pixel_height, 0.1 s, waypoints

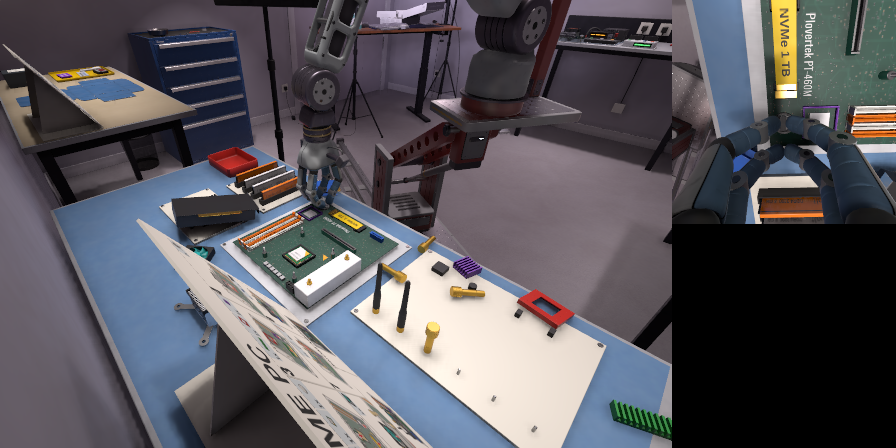R -41 414 678, 0 100 -1, -72 0 -69, 5, tips 19 -11 145, 18 10 145, -18 7 146, -18 -7 146. Base. Camera 439, 0 59 81, 100 1 0

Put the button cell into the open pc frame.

R319195031501501501514t500493502i500506501m500509501r500491501
